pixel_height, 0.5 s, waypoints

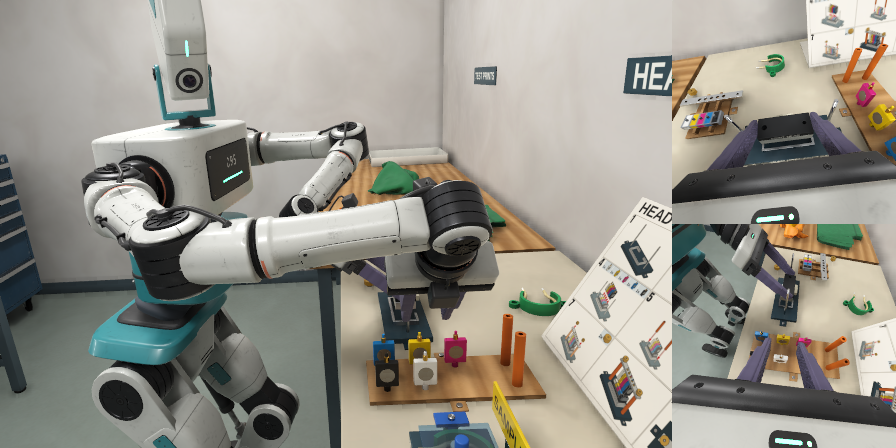R 115 339 623, 1 76 66, 100 0 -1, 48. L 113 415 873, 78 63 -1, -1 0 -100, 95. Base. Camera 489, -2 30 95, 100 6 0

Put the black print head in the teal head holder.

R425309150 L401296046500500500490 B500500500
